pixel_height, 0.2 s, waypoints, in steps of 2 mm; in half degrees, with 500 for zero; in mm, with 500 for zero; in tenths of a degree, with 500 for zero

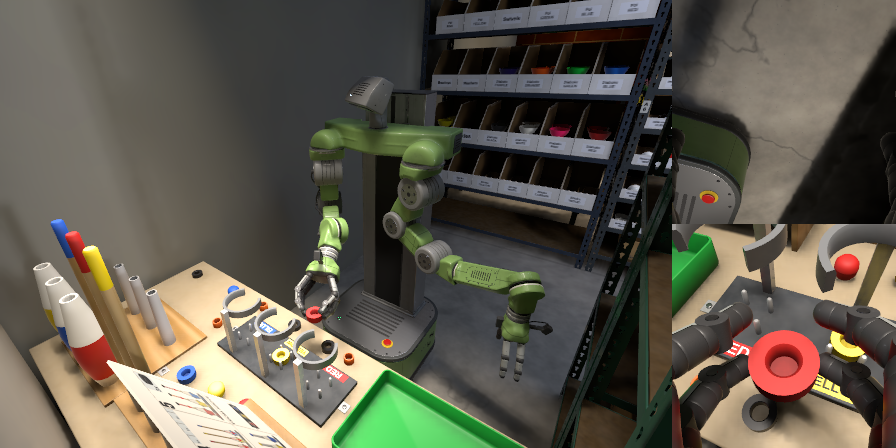R -87 600 684, -23 47 -85, -96 0 26, 35, tips 18 -26 146, 18 25 147, -18 27 147, -18 -28 147. L 474 828 718, 0 100 0, -34 0 -94, 126, tips 18 74 147, 18 -74 147, -18 -74 147, -18 74 147. Base. Camera 1341, -2 45 89, 100 5 0

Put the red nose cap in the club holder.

R320328356499502500501t500500500i500500500m500485496r500515496 L506354256 B500500500
